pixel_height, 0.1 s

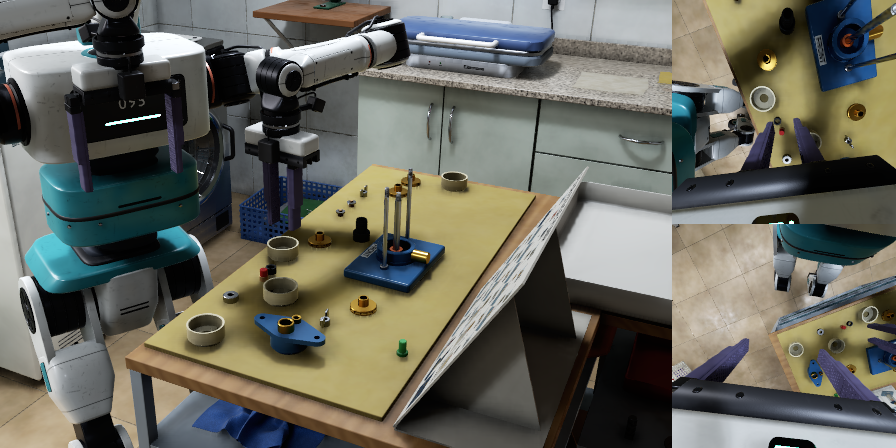R -300 436 1110, 0 100 0, 83 0 56, 128. L -89 598 1298, 1 100 1, 81 0 -58, 36. Base. Camera 713, 0 42 91, 100 -1 0

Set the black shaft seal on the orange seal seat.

R132172277 L271232090499503501500 B500500500
